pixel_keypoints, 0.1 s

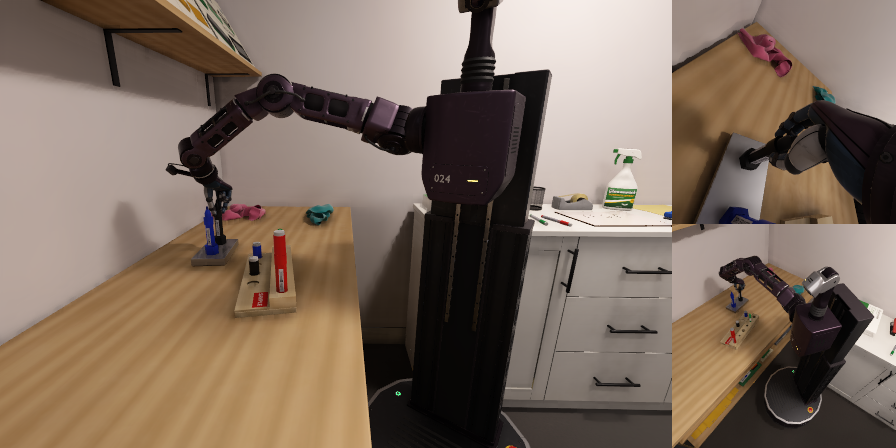R -358 -40 955, 0 96 27, 24 -26 93, 19, tips 12 23 104, 20 55 105, 5 55 105, -9 36 47, -18 35 43. Base. Camera 1146, 0 -96 -27

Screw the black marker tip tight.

R377419501378481496386476505t500499500i500502500m500501500r500499499l500500500 B500500500
